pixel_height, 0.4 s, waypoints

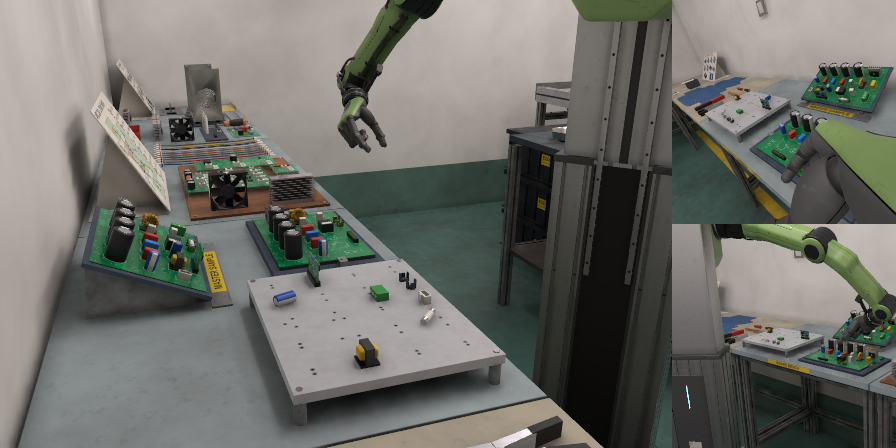R 84 287 1390, 54 70 -47, -68 3 -73, 25, tips 15 19 124, 15 75 126, 6 43 74, -10 40 66. Base. Camera 414, -1 33 94, 100 2 0

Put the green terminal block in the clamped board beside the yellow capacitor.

R373144126500500500501t500500500i500500500m499500500r500500500 B500500556
